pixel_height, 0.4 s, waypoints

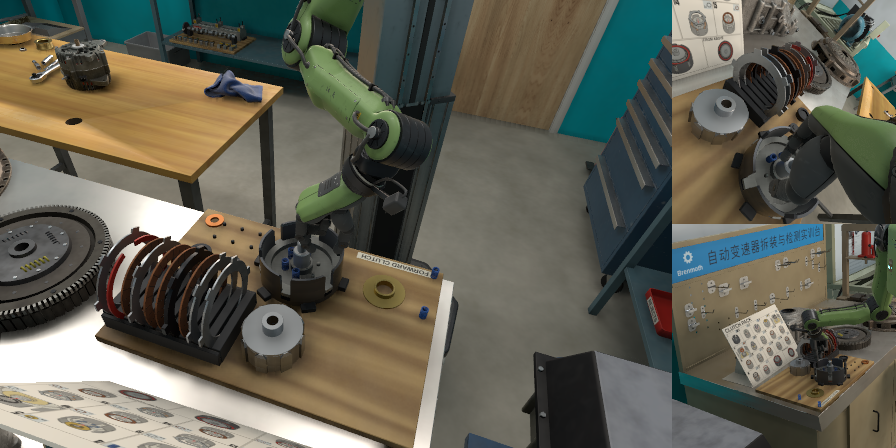R 15 482 488, 10 99 7, -99 10 8, 15, tips 15 26 124, 15 68 126, 6 43 74, -10 41 66. Base. Camera 617, 5 66 75, 100 -7 0

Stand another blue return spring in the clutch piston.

R362262119493526490501t500499500i500500500m500500500r500499500
